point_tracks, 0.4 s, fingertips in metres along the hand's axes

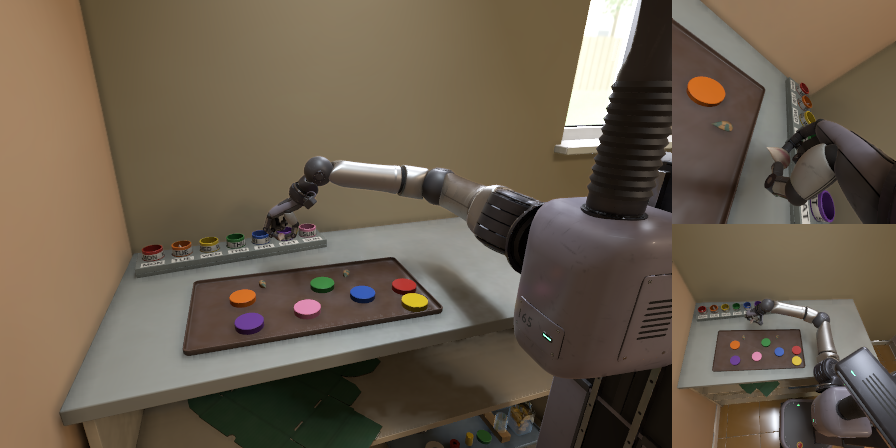R -138 40 944, 0 94 34, -99 -5 16, 6, tips 15 25 90, 15 51 91, 6 37 56, -8 35 50. Base. Camera 461, 0 -94 -35
0: (278.0, 192.8, 0.903)
1: (285.6, 239.0, 0.942)
2: (275.6, 238.3, 0.946)
3 thumb: (0.015, 0.025, 0.090)
4 index: (0.015, 0.051, 0.091)
5 middle: (0.006, 0.037, 0.056)
6 ring: (-0.008, 0.035, 0.050)
base: (0.000, 0.000, 0.000)

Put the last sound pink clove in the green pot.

0: (278.3, 181.6, 1.007)
1: (284.2, 223.7, 1.045)
2: (277.0, 222.7, 1.053)
3 thumb: (0.015, 0.027, 0.089)
4 index: (0.015, 0.049, 0.090)
